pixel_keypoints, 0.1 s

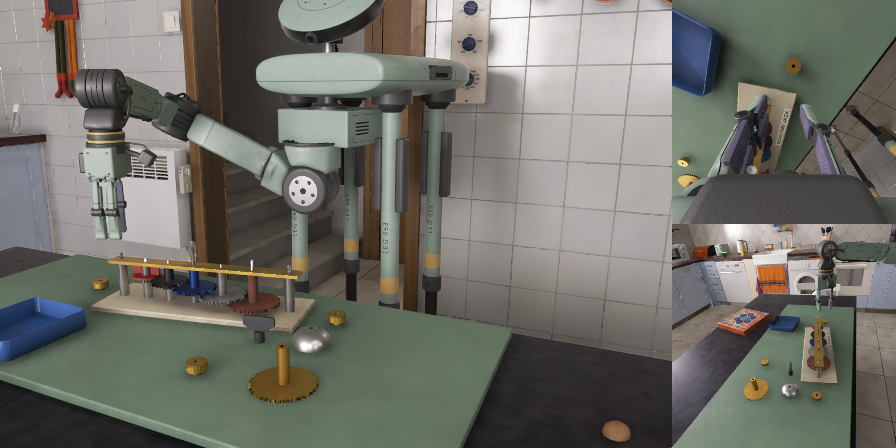R -407 4 1058, 0 97 23, 4 -23 97, 42. Base. Camera 395, 0 -97 -24

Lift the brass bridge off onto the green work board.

R296399475294504475310492476 B500500500
